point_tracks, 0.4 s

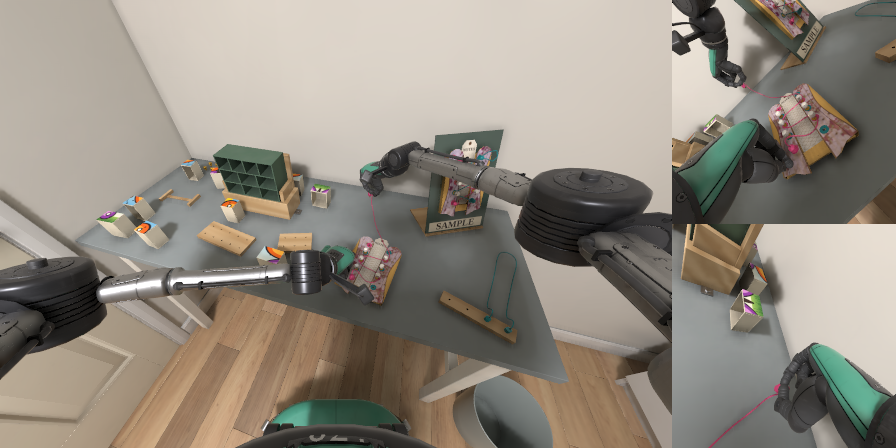R 113 -105 743, 8 61 79, -53 -64 55, 0, tips 18 38 106, 19 50 107, 6 45 63, -10 43 56, -22 42 51. L 18 139 578, 3 65 76, -47 68 -56, 0, tips 8 -50 122, 18 -45 124, 6 -44 73, -10 -41 66, -22 -39 59. Base. Head 0 41. Camera 538, 0 -69 -72
0: (370.5, 161.5, 0.649)
1: (370.8, 193.2, 0.738)
2: (367.1, 189.8, 0.749)
3: (0.018, 0.038, 0.106)
4: (0.019, 0.050, 0.107)
5: (0.006, 0.045, 0.063)
6: (-0.010, 0.043, 0.056)
7: (-0.022, 0.042, 0.051)
10: (341.5, 251.4, 0.486)
11: (340.2, 280.3, 0.572)
12: (343.7, 273.9, 0.583)
13: (0.008, -0.050, 0.122)
14: (0.018, -0.045, 0.124)
15: (0.006, -0.044, 0.073)
16: (-0.010, -0.041, 0.066)
17: (-0.022, -0.039, 0.059)
base: (0.000, 0.000, 0.000)
head: (0.000, 0.720)

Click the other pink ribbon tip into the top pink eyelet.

0: (370.7, 182.6, 0.610)
1: (370.2, 212.7, 0.701)
2: (364.9, 209.5, 0.710)
3: (0.019, 0.044, 0.103)
4: (0.020, 0.045, 0.104)
7: (-0.021, 0.042, 0.051)
10: (340.3, 253.3, 0.493)
11: (338.8, 281.9, 0.578)
12: (342.2, 275.5, 0.590)
13: (0.015, -0.043, 0.125)
14: (0.017, -0.050, 0.125)
16: (-0.010, -0.041, 0.065)
17: (-0.021, -0.039, 0.059)
